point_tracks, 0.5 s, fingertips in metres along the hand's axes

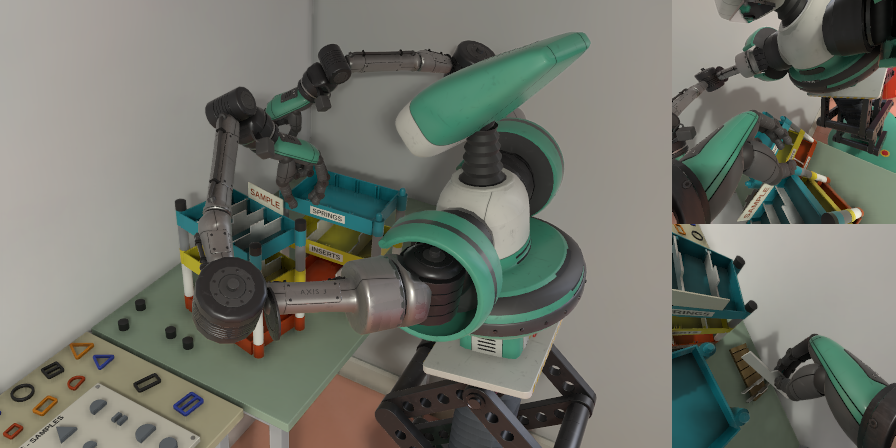R -115 -174 1529, -4 71 70, -100 -4 -1, 0, tips 15 40 124, 24 54 125, 7 52 126, -10 42 56, -22 42 51. L -57 -45 1245, 4 81 59, -91 27 -31, 24, tips 15 -28 124, 24 -66 125, 6 -66 125, -10 -40 66, -21 -40 59. Base. Camera 978, 3 -84 -53
0: (281.3, 96.7, 1.446)
1: (286.8, 143.2, 1.530)
2: (277.6, 142.8, 1.529)
3 thumb: (0.015, 0.040, 0.124)
4 index: (0.024, 0.054, 0.125)
5 middle: (0.007, 0.052, 0.126)
6 ring: (-0.010, 0.042, 0.056)
7 little: (-0.022, 0.042, 0.051)
10: (298.0, 138.0, 1.174)
11: (291.1, 200.8, 1.238)
12: (313.8, 194.4, 1.252)
13 thumb: (0.015, -0.028, 0.124)
14 index: (0.024, -0.066, 0.125)
15 middle: (0.006, -0.066, 0.125)
16 ring: (-0.010, -0.040, 0.066)
17 little: (-0.021, -0.040, 0.059)
base: (0.000, 0.000, 0.000)

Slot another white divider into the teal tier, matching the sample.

0: (310.2, 102.7, 1.381)
1: (318.6, 152.2, 1.461)
2: (309.8, 150.3, 1.467)
3 thumb: (0.016, 0.051, 0.120)
4 index: (0.023, 0.049, 0.124)
5 middle: (0.006, 0.046, 0.122)
6 ring: (-0.011, 0.042, 0.057)
10: (298.0, 137.9, 1.174)
11: (291.1, 200.7, 1.238)
12: (313.9, 194.4, 1.252)
17 little: (-0.022, -0.040, 0.059)
